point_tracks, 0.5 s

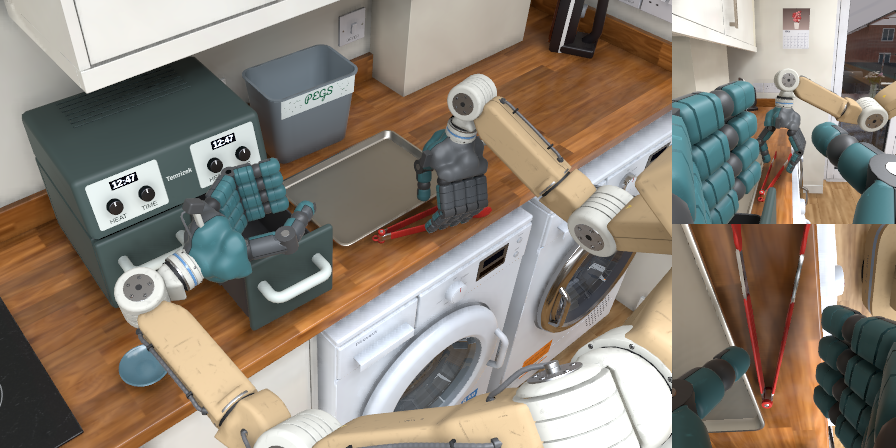R 213 -41 1520, -15 74 66, 48 64 -60, 63, tips 0 -46 180, 43 43 183, 14 43 183, -14 43 183, -43 43 183. L -81 -37 1147, 75 -55 37, 65 51 -56, 50, tips 0 40 181, 43 -36 184, 14 -36 184, -14 -36 184, -43 -36 184. Camera 2001, 1 -73 -69
0: (451.0, 158.4, 1.441)
1: (425.2, 191.6, 1.545)
2: (447.6, 216.2, 1.495)
3: (0.000, -0.046, 0.180)
4: (0.043, 0.043, 0.183)
5: (0.014, 0.043, 0.183)
6: (-0.014, 0.043, 0.183)
7: (-0.043, 0.043, 0.183)
10: (222.9, 241.6, 1.103)
11: (297.6, 210.5, 1.127)
12: (270.5, 188.7, 1.167)
13: (0.000, 0.040, 0.181)
14: (0.043, -0.036, 0.184)
15: (0.014, -0.036, 0.184)
16: (-0.014, -0.036, 0.184)
17: (-0.043, -0.036, 0.184)

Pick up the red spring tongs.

0: (457.0, 161.8, 1.484)
1: (439.4, 192.6, 1.594)
2: (456.7, 217.5, 1.539)
4: (0.043, 0.043, 0.184)
5: (0.014, 0.043, 0.184)
6: (-0.014, 0.043, 0.184)
7: (-0.043, 0.043, 0.184)
10: (223.1, 241.5, 1.103)
11: (297.6, 210.4, 1.128)
12: (270.7, 188.7, 1.167)
